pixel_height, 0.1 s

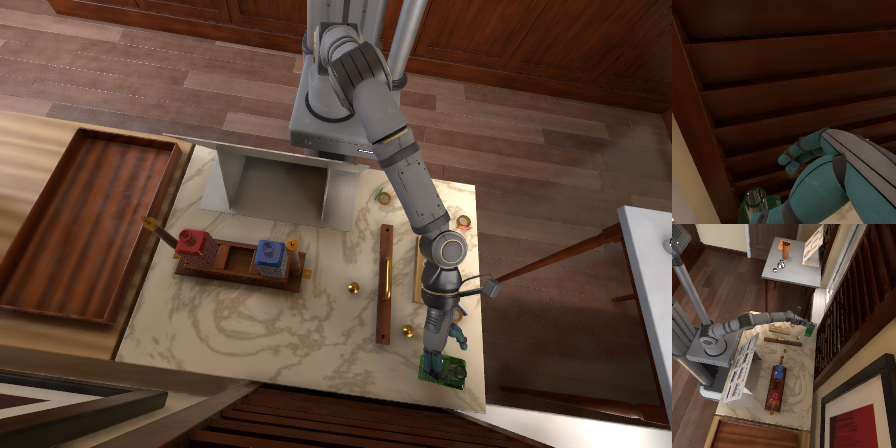R 266 611 -6, 57 65 -51, -67 0 -74, 54, tips 13 6 105, 18 73 105, 4 73 105. Base. Camera 802, 7 92 39, 100 -8 0

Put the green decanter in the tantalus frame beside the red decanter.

R453361184500500500501t500499500i500500500 B500500500
